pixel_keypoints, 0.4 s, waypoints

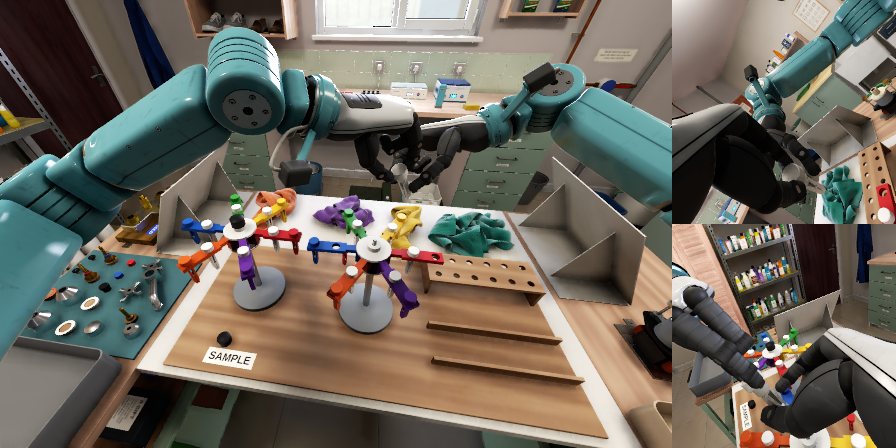R 111 -70 393, -58 81 -6, -67 -43 60, 10, tips 15 29 124, 15 64 125, 6 43 71. L 91 -81 359, 41 46 78, -85 50 15, 8, tips 15 -30 124, 16 -63 125, 7 -45 66. Base. Head 8 41. Camera 630, 0 -76 -65

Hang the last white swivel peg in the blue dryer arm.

R624315506590406510577400503t500500500i500500500m500500503 L537309500555421498567410502t500494499i500505499m500500500 B500500500
